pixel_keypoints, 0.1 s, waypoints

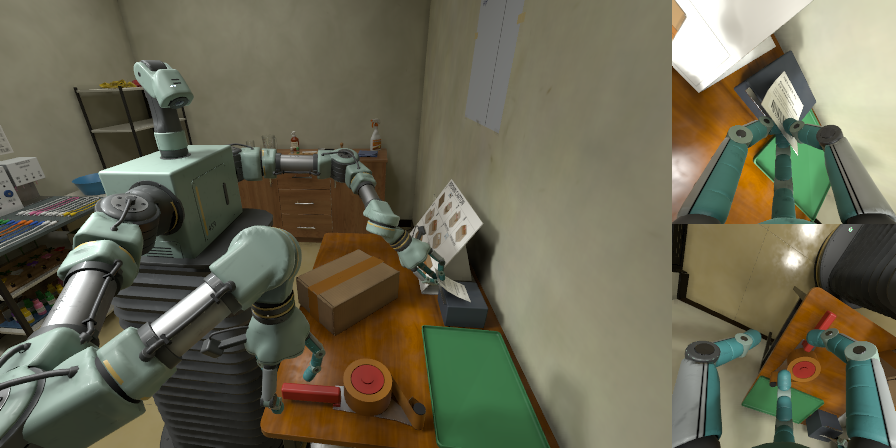R -82 256 495, 3 90 44, 14 -44 89, 60, tips 0 -38 147, 33 19 147, -33 19 146. L 295 156 877, 71 67 22, 69 -60 -40, 0, tips 0 7 146, 6 -4 146, -4 -4 146. Base. Camera 662, -3 -90 -44

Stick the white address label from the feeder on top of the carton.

R440650500441772496456701504t500500501i501500500m500500500 L575527486611560478594576495t500474482i470518473m531519470 B500500499
